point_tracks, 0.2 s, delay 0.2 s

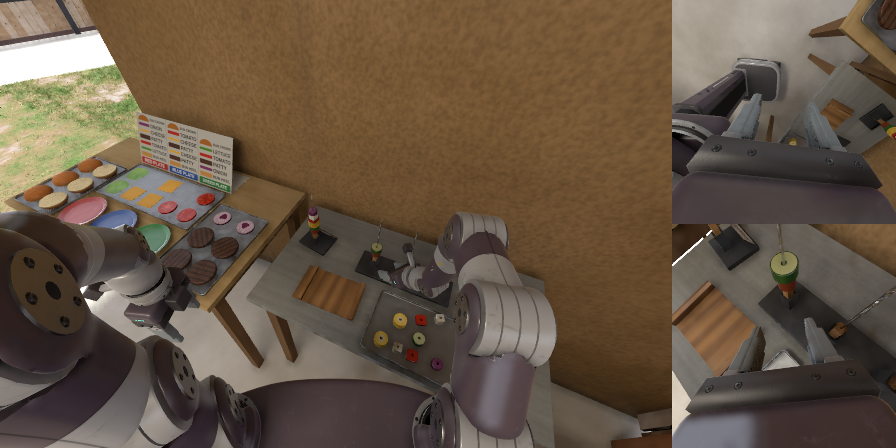R 185 161 924, -32 2 95, 89 -35 31, 57. L -308 192 539, 0 68 73, 10 -73 68, 60. Base. Camera 908, 0 -68 -73
0: (409.0, 275.2, 0.810)
1: (379.5, 274.0, 0.912)
2: (397.8, 265.2, 0.936)
10: (152.2, 288.5, 0.451)
11: (191.3, 300.3, 0.566)
12: (171.8, 338.9, 0.512)
base: (0.000, 0.000, 0.000)

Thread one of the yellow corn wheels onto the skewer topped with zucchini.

0: (420.6, 305.1, 0.776)
1: (387.4, 302.6, 0.873)
2: (405.0, 291.0, 0.901)
10: (152.3, 288.4, 0.451)
11: (191.3, 300.3, 0.566)
12: (171.8, 338.8, 0.512)
